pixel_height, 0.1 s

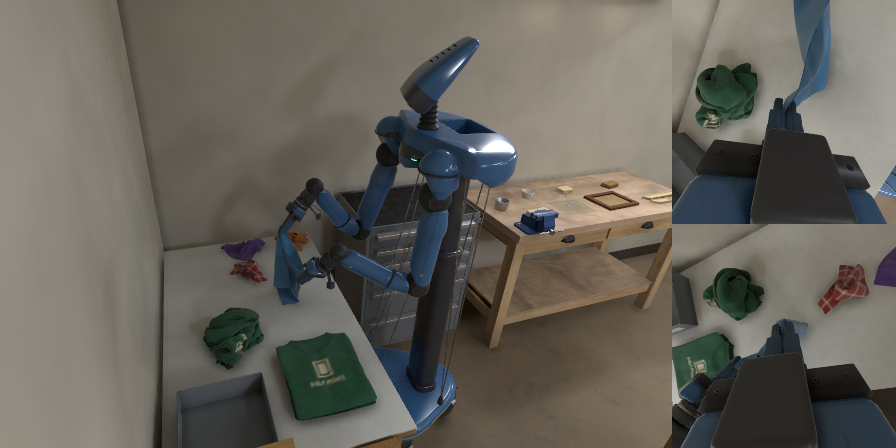R -193 889 1578, -57 78 -26, -23 15 96, 6. L -108 1024 1410, -64 73 22, 72 47 51, 5. Base. Camera 1206, 1 48 88, 100 -3 0

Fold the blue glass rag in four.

R283228317490514497498 L300278196493501500495 B500500500
